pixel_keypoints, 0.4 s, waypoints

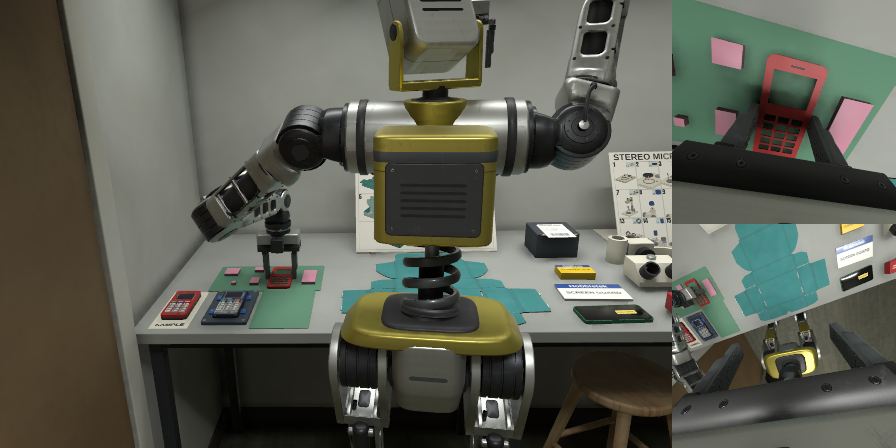R 258 -341 1131, 3 95 31, 98 3 -17, 110. L -148 136 1453, 3 95 31, 100 -1 -5, 62. Base. Camera 589, -3 -95 -31

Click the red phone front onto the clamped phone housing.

R623167500 L435494478452558479425558479
